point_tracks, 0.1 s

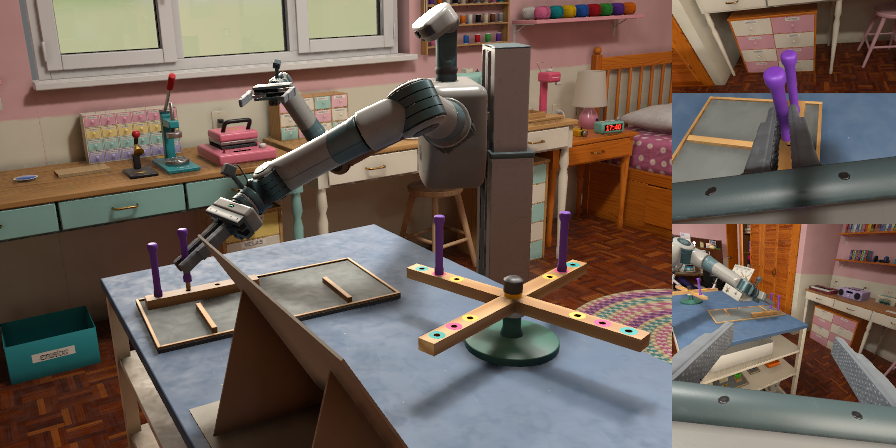R -234 -392 2185, -16 39 -91, -98 4 19, 128. L -303 80 1362, -65 66 -37, -63 -20 75, 12. Base. Camera 548, -4 -96 -29
0: (270.7, 91.9, 2.293)
1: (283.9, 98.3, 2.170)
2: (239.4, 101.9, 2.199)
10: (225.7, 223.4, 1.407)
11: (179.2, 261.4, 1.374)
12: (186.8, 265.4, 1.350)
base: (0.000, 0.000, 0.000)

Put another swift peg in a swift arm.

0: (270.9, 91.9, 2.294)
1: (284.1, 98.3, 2.171)
2: (239.5, 101.8, 2.199)
10: (225.6, 206.2, 1.383)
11: (180.5, 245.7, 1.344)
12: (185.7, 248.0, 1.329)
base: (0.000, 0.000, -0.001)
